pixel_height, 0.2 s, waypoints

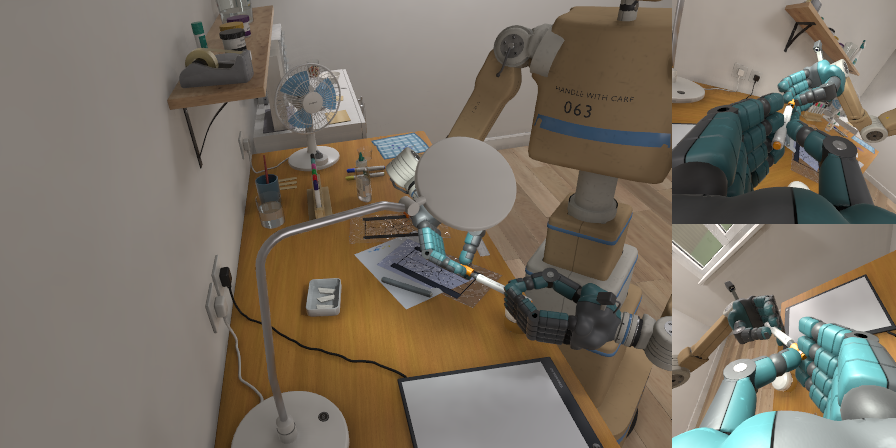R 214 667 850, 41 46 -79, -83 55 -11, 0, tips 0 10 166, 43 31 184, 14 31 184, -14 31 184, -43 31 184. L 290 701 762, -85 -7 52, 49 -44 75, 1, tips 0 16 180, 43 -11 183, 14 -11 183, -14 -11 183, -43 -11 183. Camera 882, -6 54 84, 99 11 0

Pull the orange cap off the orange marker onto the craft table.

R465255216500500500500t500509494i500491497m500491497r500491497l500491497 L518294180500500500499t500482493i500508497m500510496r500509496l500508497
